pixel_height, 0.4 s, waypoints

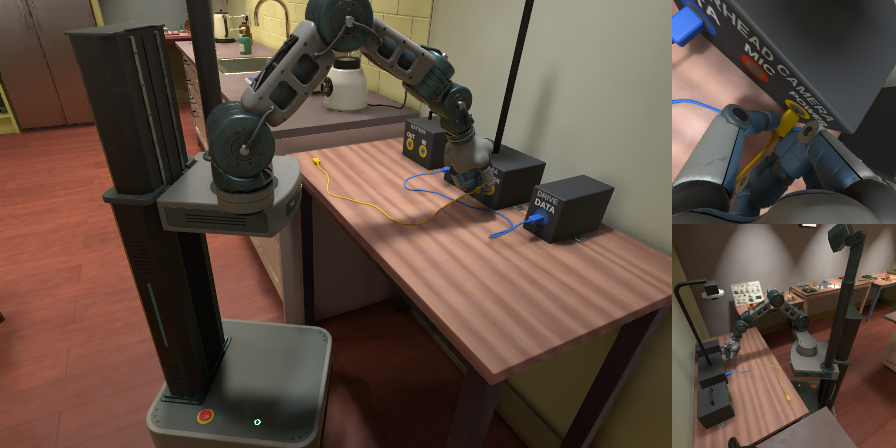R 359 421 897, 47 85 22, 42 0 -91, 13, tips 0 -19 158, -23 0 94, 0 13 157, 16 0 122. Base. Camera 482, 1 51 86, 100 -1 0

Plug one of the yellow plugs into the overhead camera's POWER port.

R479185061500500499487t500509498i500500504m500501501r508500487 B500500500
